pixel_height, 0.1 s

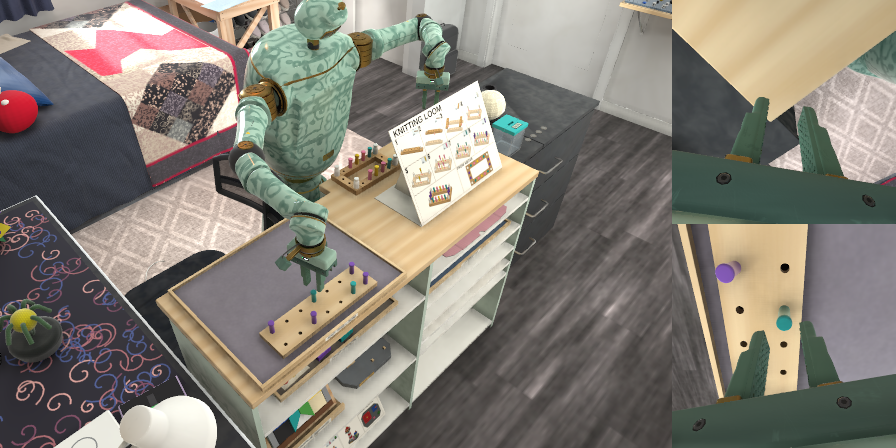R -72 964 853, 0 100 0, -85 0 53, 29. L 319 949 1680, 0 100 1, -99 0 16, 28. Base. Camera 1050, -1 67 74, 100 2 0

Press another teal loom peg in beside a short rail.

R313283082500500500500 L429104101
